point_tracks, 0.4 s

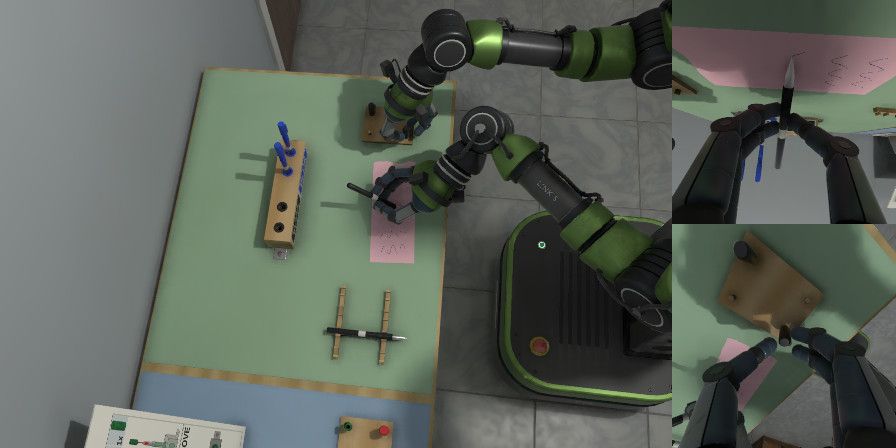R 134 -175 1229, 9 33 94, 83 -54 11, 15, tips 0 -17 146, 12 16 146, -12 16 146. L 82 -44 1177, -67 17 72, -11 94 -33, 4, tips 0 11 145, 12 -10 147, -12 -10 146. Base. Camera 1145, -9 -34 -94
0: (407.3, 96.7, 1.116)
1: (398.7, 134.5, 1.227)
2: (414.0, 124.6, 1.231)
3: (0.000, -0.017, 0.146)
4: (0.012, 0.016, 0.146)
5: (-0.012, 0.016, 0.146)
10: (432.6, 184.3, 1.090)
11: (379.9, 204.6, 1.173)
12: (381.1, 192.3, 1.181)
13: (0.000, 0.011, 0.145)
14: (0.012, -0.010, 0.147)
15: (-0.012, -0.010, 0.146)
base: (0.000, 0.000, 0.000)

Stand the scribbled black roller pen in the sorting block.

0: (407.3, 96.7, 1.116)
1: (401.5, 132.7, 1.228)
2: (411.2, 126.4, 1.230)
3: (0.000, -0.010, 0.146)
4: (0.012, 0.009, 0.146)
5: (-0.012, 0.009, 0.146)
10: (426.7, 194.4, 1.085)
11: (374.2, 212.9, 1.168)
12: (375.3, 202.5, 1.175)
13: (0.000, -0.006, 0.137)
14: (0.012, 0.004, 0.141)
15: (-0.012, 0.001, 0.141)
